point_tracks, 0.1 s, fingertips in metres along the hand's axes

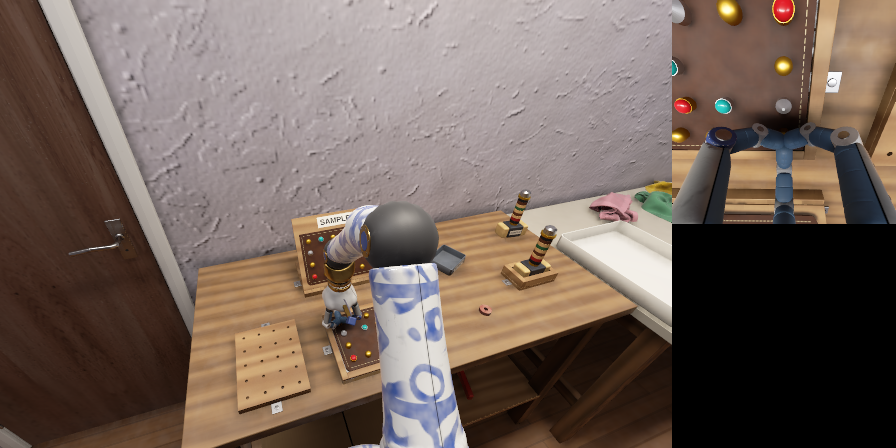R 10 273 836, 1 82 57, -98 -12 18, 0, tips 0 -8 131, 7 4 131, -7 4 131. Base. Camera 730, 0 -82 -57
0: (338.5, 291.0, 0.767)
1: (342.1, 321.2, 0.834)
2: (335.1, 320.0, 0.838)
3 thumb: (0.000, -0.008, 0.131)
4 index: (0.007, 0.004, 0.131)
5 middle: (-0.007, 0.004, 0.131)
base: (0.000, 0.000, 0.000)

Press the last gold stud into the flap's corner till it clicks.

0: (338.5, 294.5, 0.775)
1: (342.1, 324.4, 0.841)
2: (335.1, 323.1, 0.845)
3 thumb: (0.000, 0.002, 0.125)
4 index: (-0.007, -0.004, 0.122)
5 middle: (0.007, -0.004, 0.121)
